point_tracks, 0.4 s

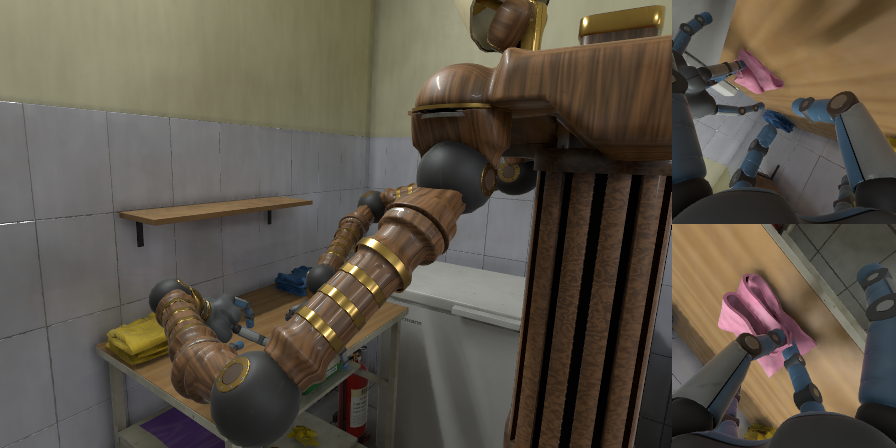R -60 348 1175, -9 73 68, -65 47 -59, 1, tips 0 -12 182, 115 0 177, -1 9 183, -115 0 177. L -244 290 1039, 35 49 80, -38 86 -36, 35, tips 0 27 179, 146 0 158, 0 -27 178, -146 0 157. Base. Camera 592, 3 -98 -17
0: (317.3, 316.6, 1.094)
1: (317.3, 337.2, 1.182)
2: (312.4, 341.8, 1.169)
3: (0.000, -0.012, 0.182)
4: (0.115, 0.000, 0.177)
5: (-0.001, 0.009, 0.183)
6: (-0.115, 0.000, 0.177)
10: (215.8, 319.7, 0.943)
11: (237.8, 342.9, 1.029)
12: (247.3, 323.1, 1.049)
13: (0.000, 0.027, 0.179)
14: (0.146, 0.000, 0.158)
15: (0.000, -0.027, 0.178)
16: (-0.146, 0.000, 0.157)
base: (0.000, 0.000, 0.000)

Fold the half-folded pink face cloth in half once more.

0: (315.5, 319.6, 1.087)
1: (315.9, 339.3, 1.176)
2: (311.4, 343.8, 1.165)
3: (0.000, 0.004, 0.173)
5: (0.000, -0.011, 0.173)
10: (215.9, 319.6, 0.943)
11: (237.8, 342.9, 1.029)
12: (247.5, 322.9, 1.049)
14: (0.146, 0.000, 0.157)
16: (-0.147, 0.000, 0.157)
